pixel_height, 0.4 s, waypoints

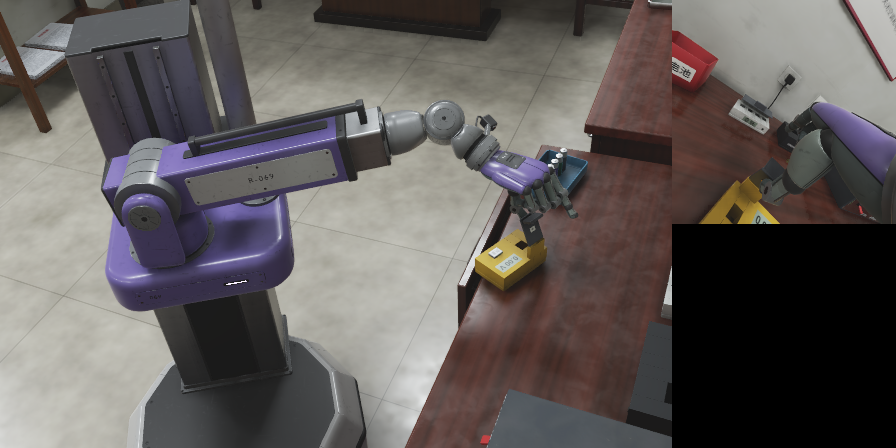R 253 861 961, 34 90 -26, 71 -43 -55, 50, tips 15 0 122, 15 94 121, 6 36 87, -9 32 78, -18 32 70. Camera 990, -8 66 75, 99 12 0

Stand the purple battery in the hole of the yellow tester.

R560215140500499500499t500500500i500500500m499500499r500500499l500500500
